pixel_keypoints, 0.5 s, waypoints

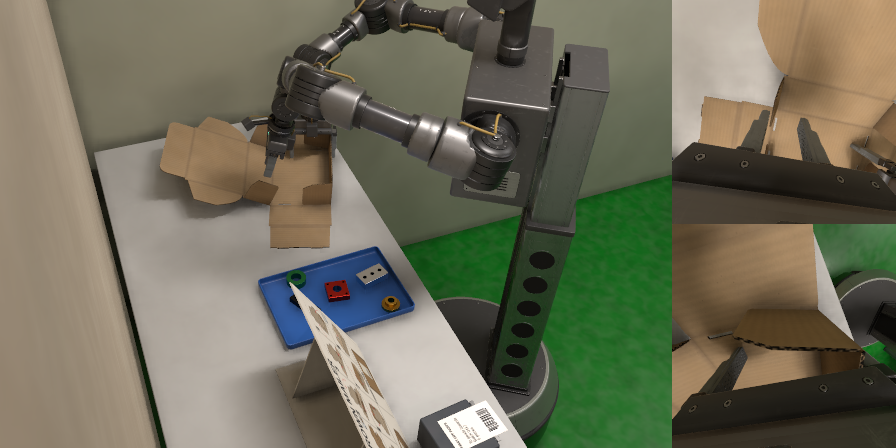R -69 -207 2231, 0 81 58, 100 -1 2, 110. L -176 -150 2000, -28 71 65, -2 -68 74, 40. Base. Camera 1370, 1 -74 -68

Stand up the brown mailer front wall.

R474342503453398503500395502 L438363498428407498426428498 B500500500
